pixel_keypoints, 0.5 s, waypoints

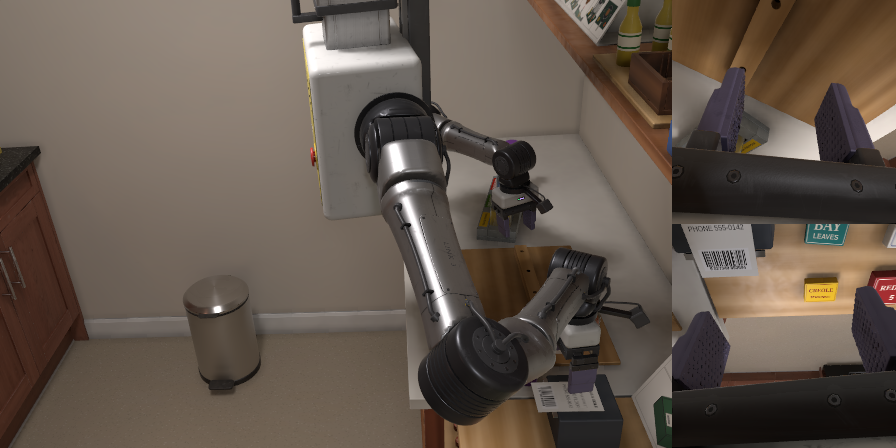R 380 228 1156, 8 87 49, 8 48 -87, 94. L 428 5 1679, 16 86 49, -95 27 -18, 55. Base. Camera 1861, -8 -87 -49

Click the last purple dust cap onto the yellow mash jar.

R735617500717673500743741500 L683523420668598422698585424 B500500500
